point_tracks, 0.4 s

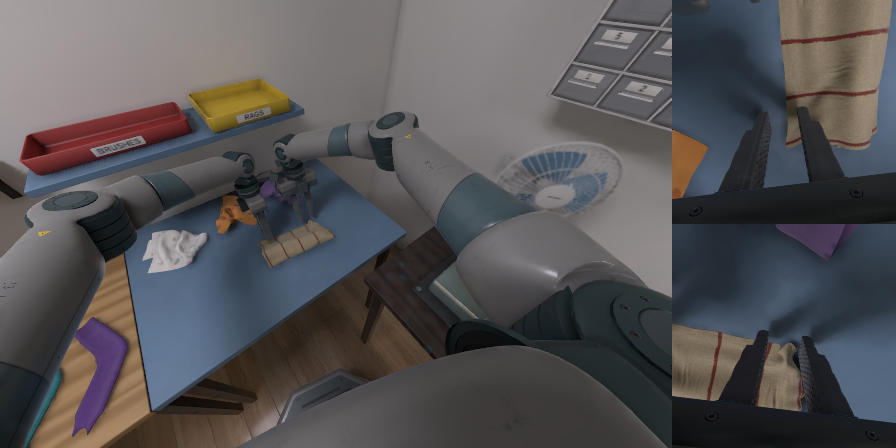R -114 -32 845, 12 76 64, 82 -44 37, 34. L -242 32 792, 12 76 64, 55 48 -68, 30. Base. Head -23 49. Camera 651, 0 -65 -76
0: (297.6, 187.1, 0.768)
1: (298.4, 217.7, 0.835)
2: (311.0, 211.6, 0.855)
10: (254.5, 204.4, 0.715)
11: (268.7, 235.9, 0.775)
12: (263.9, 228.6, 0.809)
base: (0.000, 0.000, 0.000)
head: (-0.395, 0.858)

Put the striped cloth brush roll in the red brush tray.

0: (299.3, 182.6, 0.742)
1: (298.5, 213.8, 0.813)
2: (312.3, 207.2, 0.834)
10: (252.7, 200.8, 0.686)
11: (267.2, 233.6, 0.748)
12: (261.3, 224.4, 0.785)
